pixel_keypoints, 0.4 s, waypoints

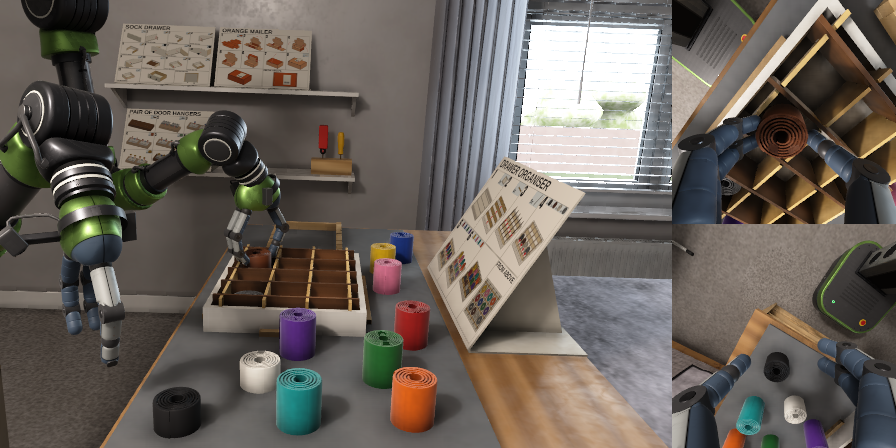R -260 119 635, -4 97 24, -61 -22 77, 73, tips 0 -45 146, 12 44 146, -12 44 146. L -151 55 1130, -3 97 24, 79 -12 59, 47, tips 0 32 145, 12 -32 146, -12 -33 147. Base. Camera 415, 4 -97 -24

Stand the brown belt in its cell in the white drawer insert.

R255503500276687497249639503t500500500i500501500m500501500 L422451500437537501404546498t500502500i500498500m500498500 B500500500
